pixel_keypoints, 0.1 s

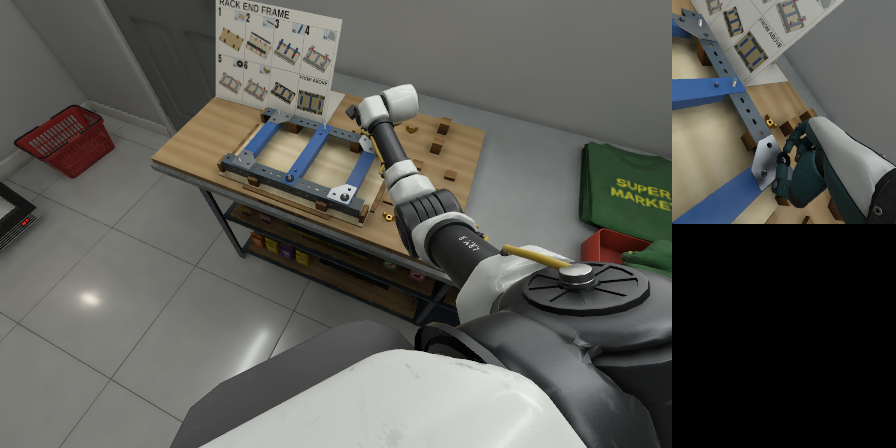R 114 -243 892, 0 53 85, -10 -84 53, 9, tips 17 30 106, 18 63 108, 6 45 64, -10 42 57, -22 42 52. Base. Head -26 57. Camera 709, 0 -54 -84

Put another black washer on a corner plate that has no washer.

R543320501539378504537371499t499501499i501496498m500500500r500500500l500500500 B500500500
